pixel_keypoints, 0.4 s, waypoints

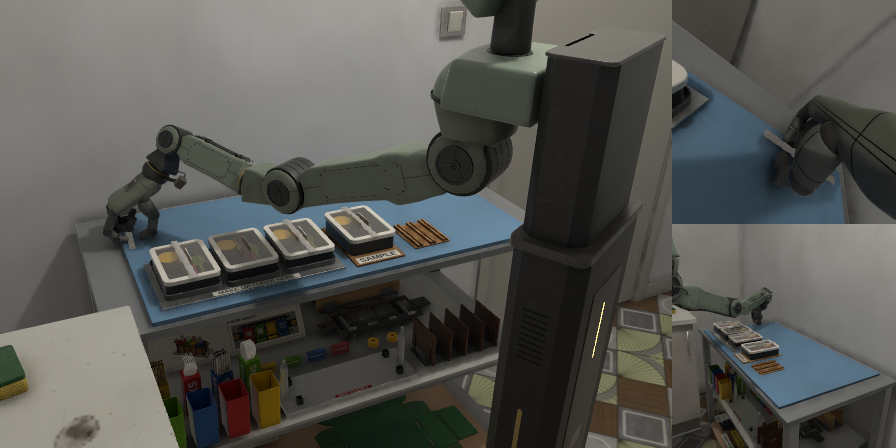R -483 41 1624, -3 88 48, -93 15 -33, 9, tips 22 36 129, 24 76 131, 8 52 90, -13 49 80. Base. Camera 1599, 1 -89 -45

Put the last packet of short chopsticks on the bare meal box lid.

R294457501308522502293526500t500500500i500499500m500500500r500500500
